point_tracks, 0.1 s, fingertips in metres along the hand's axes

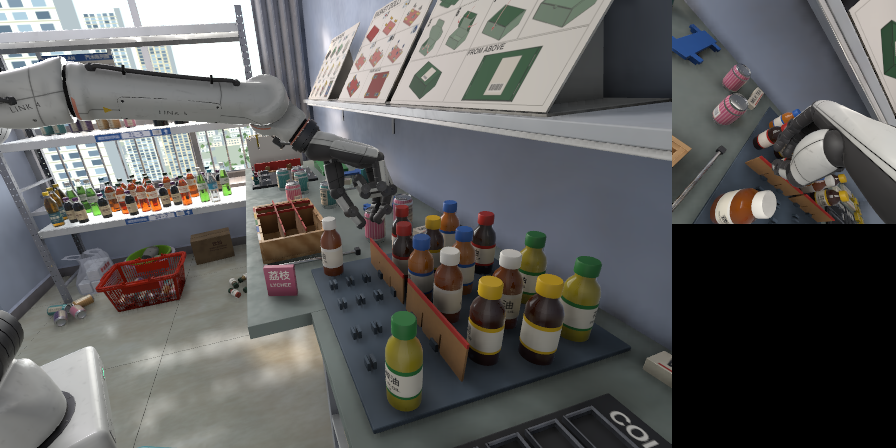R 66 -16 675, 29 94 18, 93 -32 19, 13, tips 22 49 176, 34 84 178, 9 84 177, -14 57 94, -31 55 84. Base. Camera 1219, -8 -92 -39
0: (350.7, 159.3, 0.653)
1: (359.3, 218.1, 0.671)
2: (373.8, 213.1, 0.678)
3 thumb: (0.022, 0.049, 0.176)
4 index: (0.034, 0.084, 0.178)
5 middle: (0.009, 0.084, 0.177)
6 ring: (-0.014, 0.057, 0.094)
7 little: (-0.031, 0.055, 0.084)
base: (0.000, 0.000, 0.000)

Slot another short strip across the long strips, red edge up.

0: (356.3, 168.4, 0.647)
1: (365.2, 227.5, 0.664)
2: (380.0, 222.3, 0.671)
3 thumb: (0.022, 0.049, 0.177)
7 little: (-0.030, 0.055, 0.085)
